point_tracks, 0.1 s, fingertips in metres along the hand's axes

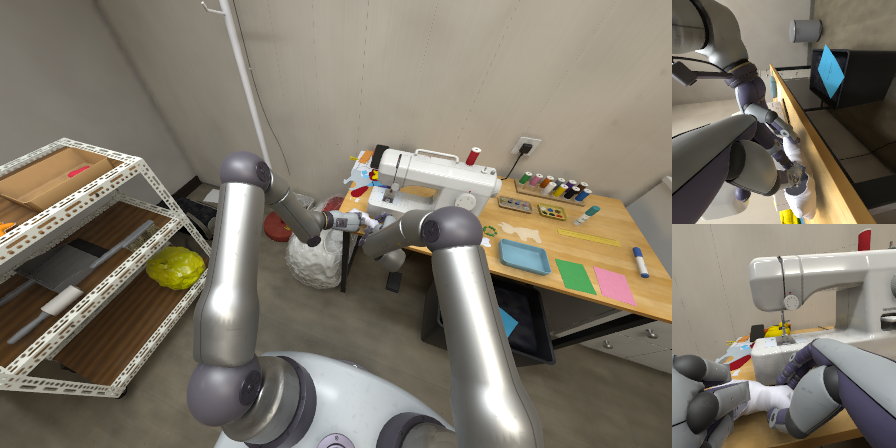R 154 0 901, -37 -3 93, 70 -67 25, 34, tips 17 27 137, 25 76 138, 6 78 137, -14 73 134. L 80 -19 892, 37 -24 90, -92 -21 33, 0, tips 16 -43 138, 23 -58 139, 5 -37 94, -11 -28 76. Camera 1440, 0 -64 -77
0: (391.2, 224.1, 0.789)
1: (368.9, 227.5, 0.894)
2: (377.7, 218.5, 0.907)
3 thumb: (0.017, 0.027, 0.137)
4 index: (0.025, 0.076, 0.138)
5 middle: (0.006, 0.078, 0.137)
6 ring: (-0.014, 0.073, 0.134)
10: (344.9, 225.9, 0.785)
11: (352.6, 217.7, 0.895)
12: (357.4, 218.7, 0.889)
13 thumb: (0.016, -0.043, 0.138)
14 index: (0.023, -0.058, 0.139)
15 middle: (0.005, -0.037, 0.094)
16 ring: (-0.011, -0.028, 0.076)

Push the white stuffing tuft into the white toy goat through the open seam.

0: (391.2, 224.1, 0.789)
1: (369.0, 227.4, 0.894)
2: (377.6, 218.6, 0.907)
4 index: (0.025, 0.076, 0.137)
5 middle: (0.005, 0.078, 0.137)
6 ring: (-0.014, 0.072, 0.134)
10: (346.4, 224.9, 0.797)
11: (353.8, 217.0, 0.908)
12: (358.5, 218.0, 0.901)
13 thumb: (0.016, -0.053, 0.135)
14 index: (0.022, -0.049, 0.136)
15 middle: (0.005, -0.035, 0.091)
16 ring: (-0.011, -0.028, 0.075)
